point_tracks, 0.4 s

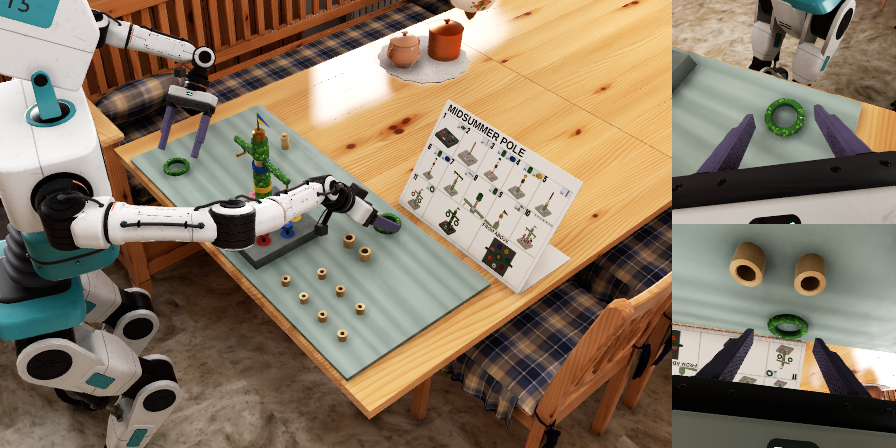R 109 -17 1924, 55 22 81, -63 -53 57, 91. L -431 -205 2128, -26 97 -2, -93 -25 26, 91. Base. Camera 1351, 0 -74 -68
0: (353.6, 204.2, 1.827)
1: (394.2, 227.9, 1.892)
2: (364.5, 204.4, 1.956)
10: (189.1, 106.1, 2.130)
11: (159.9, 143.8, 2.143)
12: (195.4, 152.8, 2.114)
base: (0.000, 0.000, 0.000)

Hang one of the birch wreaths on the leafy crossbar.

0: (354.0, 203.2, 1.834)
1: (394.6, 226.6, 1.899)
2: (365.1, 203.3, 1.962)
10: (189.0, 106.1, 2.130)
11: (159.8, 143.8, 2.142)
12: (195.4, 152.8, 2.113)
